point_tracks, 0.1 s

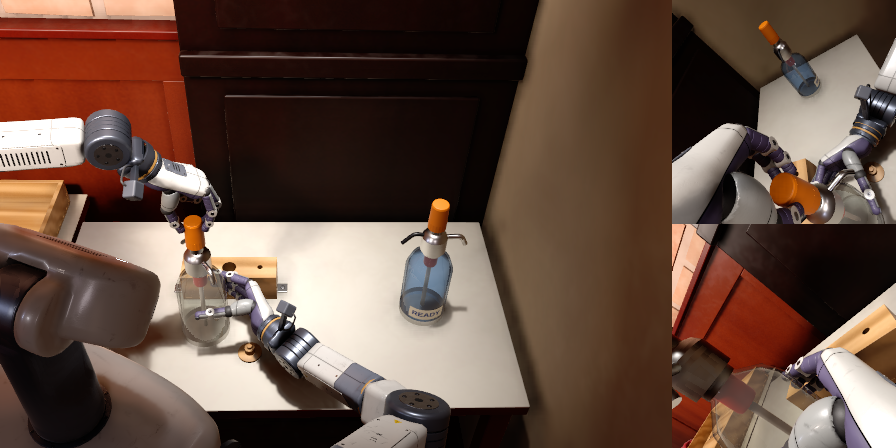R -248 136 1317, -99 -10 6, 11 -68 72, 89, tips 15 -7 124, 21 97 127, 4 96 126, -12 96 124, -28 104 102. L -253 1 1186, -4 73 68, -94 21 -28, 26, tips 15 -28 124, 24 -68 125, 6 -69 125, -10 -42 56, -22 -42 51. Base. Camera 1884, 4 -73 -69
0: (268.6, 299.2, 1.311)
1: (200.9, 314.5, 1.278)
2: (214.5, 272.3, 1.357)
3: (0.015, -0.007, 0.124)
4: (0.021, 0.097, 0.127)
5: (0.004, 0.096, 0.126)
6: (-0.012, 0.096, 0.124)
7: (-0.028, 0.104, 0.102)
10: (183.1, 169.9, 1.104)
11: (177.9, 226.1, 1.180)
12: (203.8, 220.6, 1.192)
13: (0.015, -0.028, 0.124)
14: (0.024, -0.068, 0.125)
15: (0.006, -0.069, 0.125)
16: (-0.010, -0.042, 0.056)
17: (-0.022, -0.042, 0.051)
base: (0.000, 0.000, 0.000)

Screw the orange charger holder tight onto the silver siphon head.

0: (268.9, 299.2, 1.311)
1: (202.2, 311.5, 1.284)
2: (213.9, 275.1, 1.352)
3: (0.015, 0.020, 0.127)
4: (0.020, 0.092, 0.128)
5: (0.005, 0.080, 0.126)
6: (-0.012, 0.091, 0.124)
7: (-0.029, 0.105, 0.102)
10: (182.8, 170.2, 1.105)
11: (182.3, 222.5, 1.188)
12: (199.8, 223.8, 1.187)
13: (0.015, -0.037, 0.122)
14: (0.023, -0.063, 0.124)
15: (0.006, -0.066, 0.124)
16: (-0.010, -0.044, 0.055)
17: (-0.021, -0.041, 0.052)
